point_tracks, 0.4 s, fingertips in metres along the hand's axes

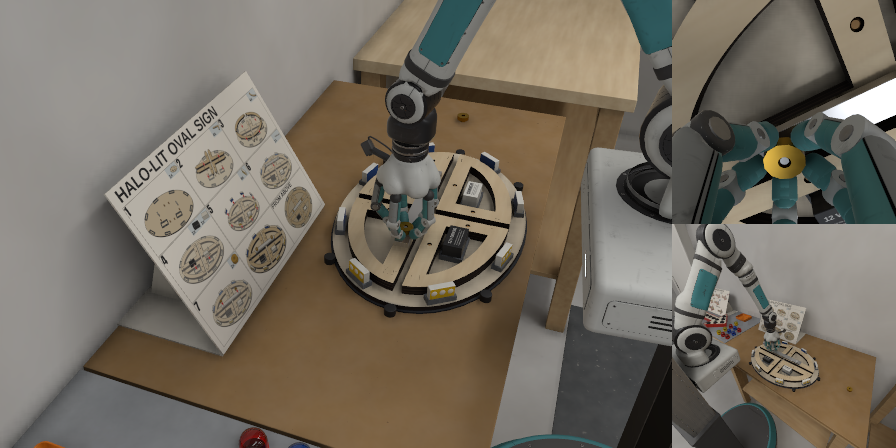R 123 3 1203, 1 79 61, 98 12 -18, 24, tips 0 -20 147, 19 -5 147, 11 17 148, -11 16 147, -20 -5 147. Base. Camera 786, -1 -80 -60
0: (408.0, 167.5, 1.130)
1: (392.0, 223.3, 1.207)
2: (417.0, 226.4, 1.199)
3 thumb: (0.000, -0.020, 0.147)
4 index: (0.019, -0.005, 0.147)
5 middle: (0.011, 0.017, 0.148)
6 ring: (-0.011, 0.016, 0.147)
7 little: (-0.020, -0.005, 0.147)
base: (0.000, 0.000, 0.000)

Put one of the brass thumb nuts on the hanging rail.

0: (408.5, 168.5, 1.130)
1: (392.2, 230.5, 1.192)
2: (416.6, 220.9, 1.214)
3 thumb: (0.000, -0.025, 0.146)
4 index: (0.025, -0.007, 0.146)
5 middle: (0.015, 0.022, 0.147)
6 ring: (-0.015, 0.021, 0.147)
7 little: (-0.024, -0.007, 0.147)
